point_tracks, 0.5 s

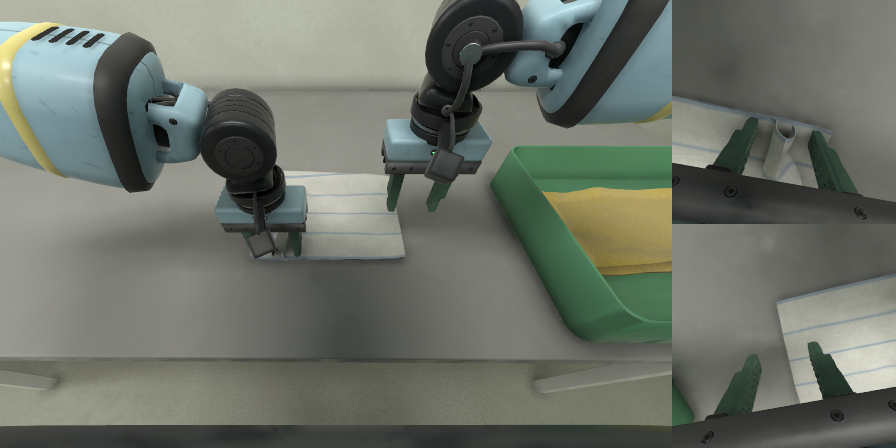R 115 -33 380, 0 62 79, -100 0 0, 51. L -97 40 420, 0 63 78, -100 0 0, 55. Base. Head 0 52. Camera 371, 0 -62 -78
0: (436.6, 128.5, 0.286)
1: (434.5, 200.9, 0.380)
2: (387.7, 200.8, 0.380)
10: (260.1, 196.0, 0.326)
11: (254.3, 247.0, 0.420)
12: (299.0, 247.0, 0.420)
base: (0.000, 0.000, 0.000)
head: (-0.001, 0.900)

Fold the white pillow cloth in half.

0: (436.7, 128.5, 0.286)
1: (434.5, 200.9, 0.381)
2: (387.8, 200.8, 0.380)
10: (253.8, 192.3, 0.322)
11: (246.5, 244.6, 0.416)
12: (297.1, 244.5, 0.416)
